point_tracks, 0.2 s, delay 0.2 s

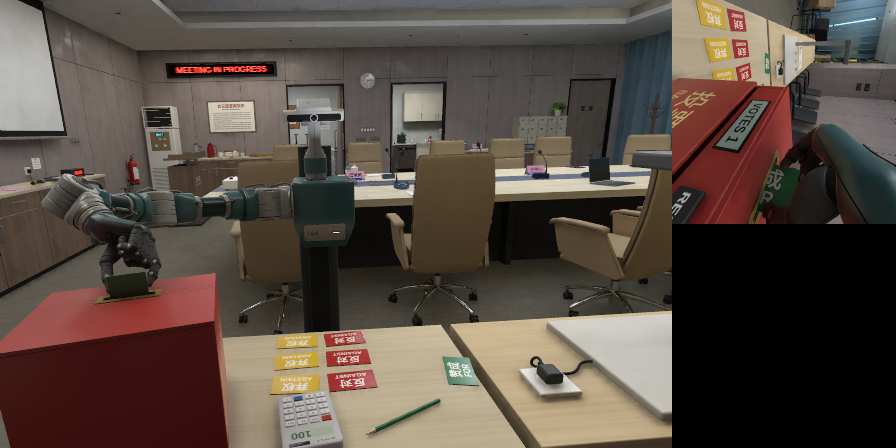R -353 101 666, 27 79 -55, 95 -13 28, 27, tips 15 16 124, 15 73 125, 6 44 64, -10 43 57, -22 41 51. Camera 511, -3 -97 -23
0: (132.1, 226.0, 0.732)
1: (115.4, 283.7, 0.659)
2: (145.6, 279.0, 0.673)
3: (0.015, 0.016, 0.124)
4: (0.015, 0.073, 0.125)
5: (0.006, 0.044, 0.064)
6: (-0.010, 0.043, 0.057)
7: (-0.022, 0.041, 0.051)

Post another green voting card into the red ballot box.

0: (132.1, 226.0, 0.732)
1: (110.4, 284.4, 0.657)
2: (150.5, 278.2, 0.675)
3: (0.015, 0.007, 0.124)
4: (0.015, 0.086, 0.126)
5: (0.006, 0.044, 0.073)
6: (-0.010, 0.041, 0.062)
7: (-0.022, 0.039, 0.056)
